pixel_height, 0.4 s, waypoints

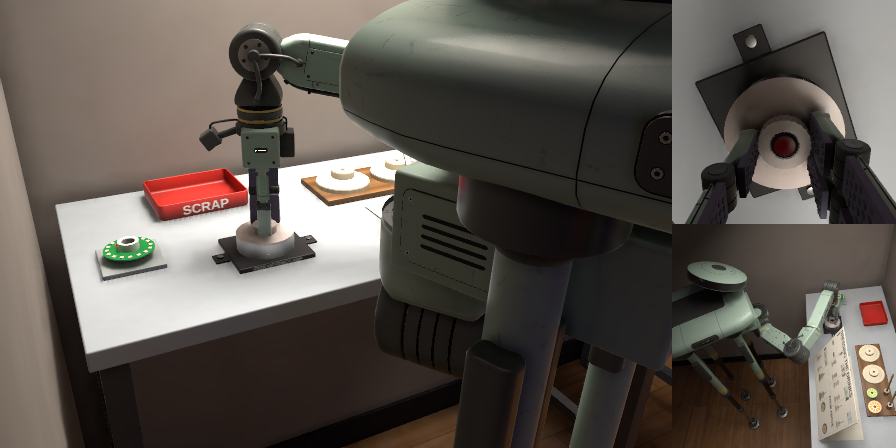R -105 391 839, 0 100 0, -9 0 100, 34. Base. Camera 446, 0 43 90, 100 -1 0

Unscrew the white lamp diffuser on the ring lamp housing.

R263217055500398500467 B499500500
